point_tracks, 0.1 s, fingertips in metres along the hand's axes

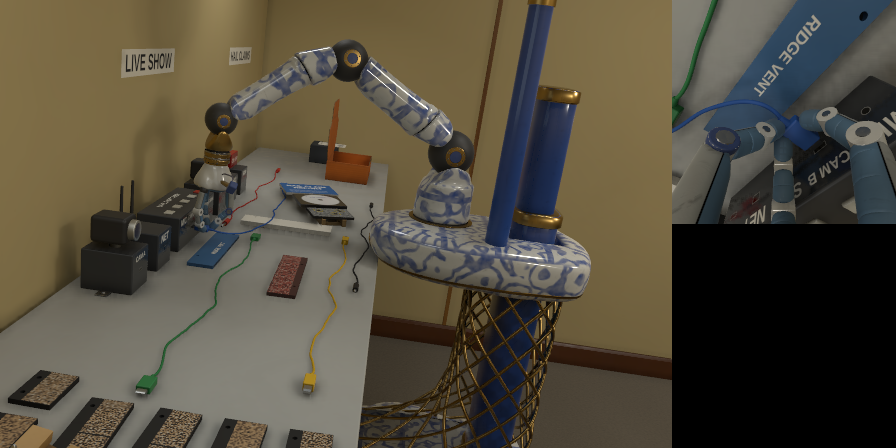R -300 1 1574, -16 95 27, -98 -13 -13, 13, tips 0 -8 146, 21 12 147, -10 5 146. Base. Camera 508, 12 -96 -27
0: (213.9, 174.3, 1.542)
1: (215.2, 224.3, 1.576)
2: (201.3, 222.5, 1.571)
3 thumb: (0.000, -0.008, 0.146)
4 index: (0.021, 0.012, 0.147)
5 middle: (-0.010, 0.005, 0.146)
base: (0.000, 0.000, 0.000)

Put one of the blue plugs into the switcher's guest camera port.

0: (211.7, 173.9, 1.542)
1: (210.5, 223.6, 1.575)
2: (201.8, 222.5, 1.572)
3 thumb: (0.000, -0.003, 0.143)
4 index: (0.007, 0.006, 0.140)
5 middle: (0.004, 0.001, 0.139)
